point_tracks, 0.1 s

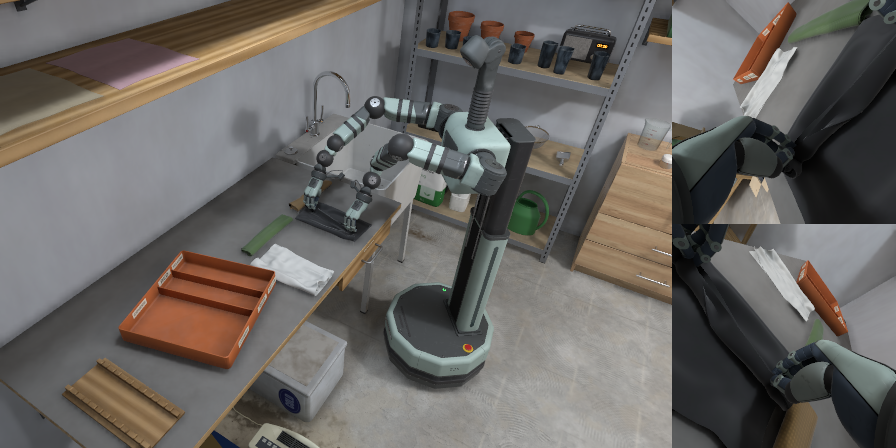R -91 -74 1937, -4 79 62, -52 51 -68, 0, tips 15 39 102, 19 47 105, 5 45 104, -11 42 102. L 61 12 1846, -3 80 60, 62 -46 64, 0, tips 15 -45 99, 20 -51 106, 3 -45 104, -11 -43 102. Base. Camera 2039, 3 -78 -62
0: (313.2, 180.7, 1.863)
1: (314.3, 204.0, 1.944)
2: (311.6, 206.3, 1.931)
3: (0.015, 0.039, 0.102)
4: (0.019, 0.047, 0.105)
5: (0.005, 0.045, 0.104)
6: (-0.011, 0.042, 0.102)
10: (352.1, 200.9, 1.774)
11: (352.0, 224.9, 1.853)
12: (348.9, 227.3, 1.840)
13: (0.015, -0.045, 0.099)
14: (0.020, -0.051, 0.106)
15: (0.003, -0.045, 0.104)
16: (-0.011, -0.043, 0.102)
base: (0.000, 0.000, 0.000)

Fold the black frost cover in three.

0: (313.8, 182.3, 1.873)
1: (314.8, 205.4, 1.954)
2: (312.2, 207.7, 1.940)
3: (0.018, 0.065, 0.085)
4: (0.016, 0.027, 0.095)
5: (0.004, 0.036, 0.100)
10: (352.4, 202.1, 1.780)
11: (352.3, 226.0, 1.859)
12: (349.3, 228.3, 1.846)
13: (0.017, -0.064, 0.086)
14: (0.016, -0.028, 0.095)
15: (0.004, -0.038, 0.100)
base: (0.000, 0.000, -0.001)
